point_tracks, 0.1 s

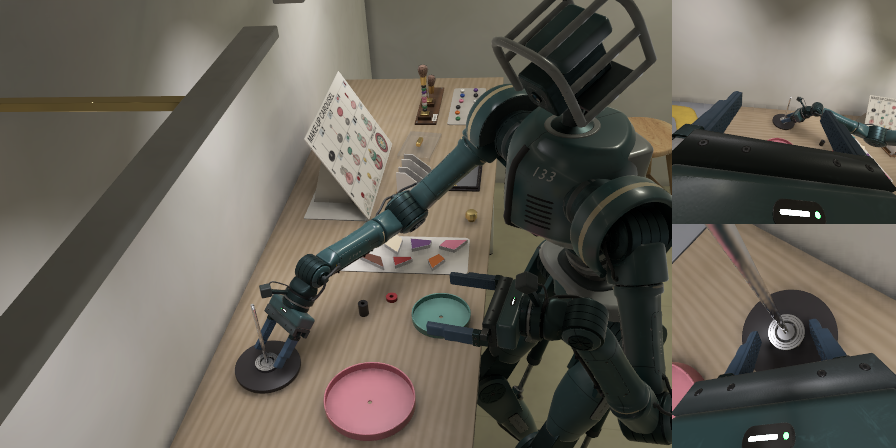R -146 287 1565, -46 88 11, -61 -40 69, 68. L 175 125 1119, -89 -10 44, 41 -58 71, 110. Base. Camera 1171, -12 -80 -59
0: (293.4, 305.3, 1.551)
1: (279.9, 363.0, 1.534)
2: (258.4, 342.0, 1.595)
10: (522.1, 313.7, 1.067)
11: (457.5, 276.1, 1.165)
12: (432.9, 330.0, 1.073)
base: (0.000, 0.000, 0.000)

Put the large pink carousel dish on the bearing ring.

0: (303.8, 292.5, 1.537)
1: (295.4, 351.5, 1.523)
2: (270.8, 332.2, 1.580)
10: (522.3, 313.3, 1.067)
11: (457.6, 275.8, 1.165)
12: (433.1, 329.5, 1.074)
